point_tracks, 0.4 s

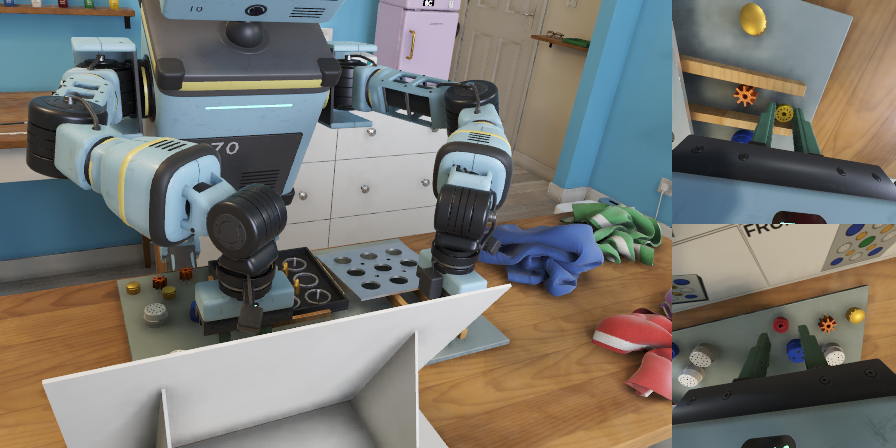R -121 181 737, -10 89 44, -91 10 -41, 38. L 164 168 893, -7 89 44, 41 43 -81, 23. Base. Camera 557, 8 -89 -44
0: (244.4, 284.6, 0.684)
1: (263.1, 358.0, 0.749)
2: (219.7, 367.1, 0.725)
10: (451.6, 263.8, 0.840)
11: (447.1, 337.7, 0.876)
12: (432.0, 321.8, 0.910)
base: (0.000, 0.000, 0.000)

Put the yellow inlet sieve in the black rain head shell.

0: (244.4, 284.7, 0.684)
1: (263.1, 358.0, 0.749)
2: (219.7, 367.2, 0.725)
10: (452.3, 256.8, 0.835)
11: (445.7, 329.3, 0.875)
12: (434.5, 317.7, 0.901)
